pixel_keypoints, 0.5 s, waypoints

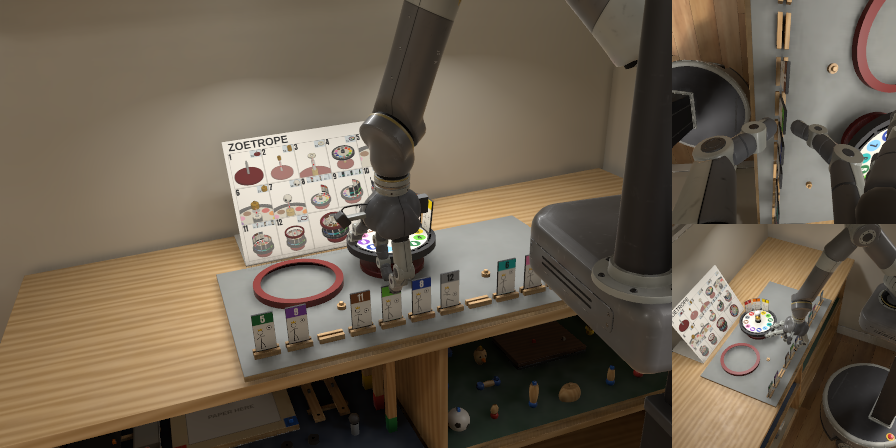R 99 93 1108, 4 87 50, -30 -47 83, 17, tips 0 -21 175, 30 124 157, 0 19 178, -30 125 157. Base. Camera 1414, -7 -91 -40

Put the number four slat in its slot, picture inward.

R554509513557598517551587508t500506500i500500500m500492500r500500501 B500500500
